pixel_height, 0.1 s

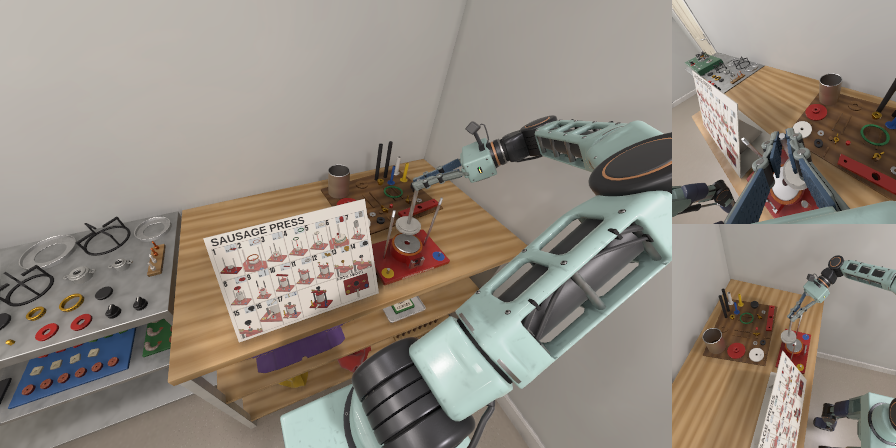R 244 426 605, -76 61 24, 30 0 95, 11. Base. Camera 709, 0 70 71, 100 0 0

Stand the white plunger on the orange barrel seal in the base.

R422192273501487504489 B500500500
